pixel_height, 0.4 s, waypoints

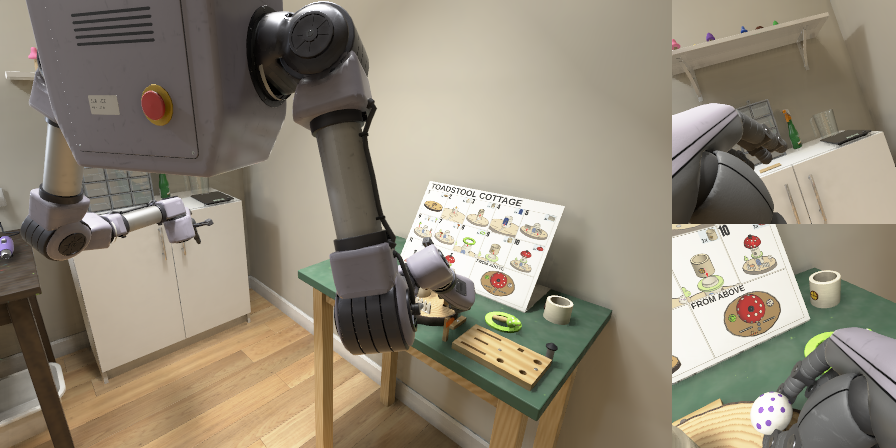R 287 473 810, -7 75 66, 99 13 -5, 2, tips 15 35 124, 22 60 125, 5 45 63, -12 43 56, -28 40 51. L -500 420 1182, -6 70 71, 49 64 -59, 96, tips 15 12 123, 26 -105 124, 5 -106 125, -16 -106 122, -40 -102 103. Base. Camera 528, 0 33 95, 100 -1 0

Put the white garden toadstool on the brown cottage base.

R446298047500499500498t502508498i499492497m500500500r500499500l500500500 L191226108 B500500500
